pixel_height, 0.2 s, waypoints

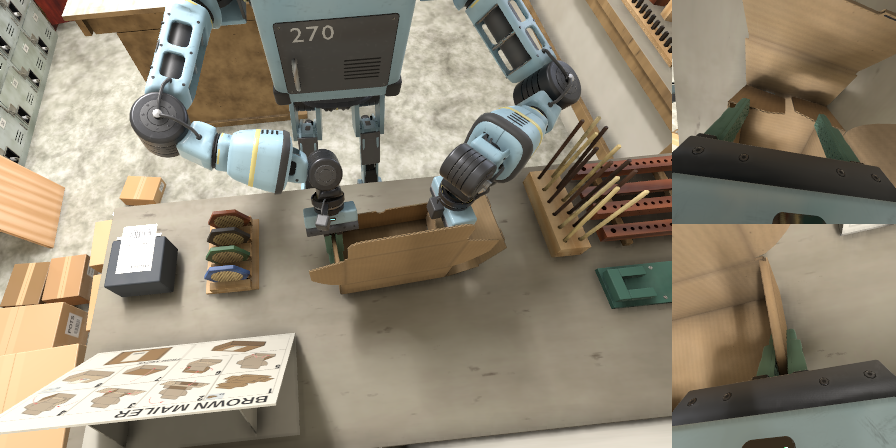R -28 803 339, 9 82 -56, -99 0 -16, 9. L 204 755 385, 0 100 0, 22 0 -97, 88. Base. Camera 840, -3 89 46, 100 4 0

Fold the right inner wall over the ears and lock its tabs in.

R335258029501500500498 L440228068500501499501 B500500500
